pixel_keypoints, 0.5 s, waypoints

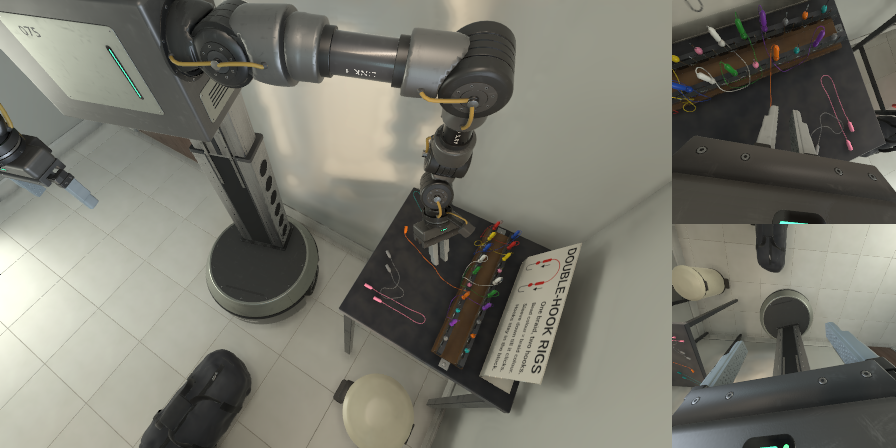R -519 -55 622, 3 49 87, -97 -21 15, 110. L 270 88 858, 21 81 55, -91 36 -18, 18. Base. Camera 1689, -3 -49 -87

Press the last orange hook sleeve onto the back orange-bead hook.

R171391500 L594469512576506556591504548
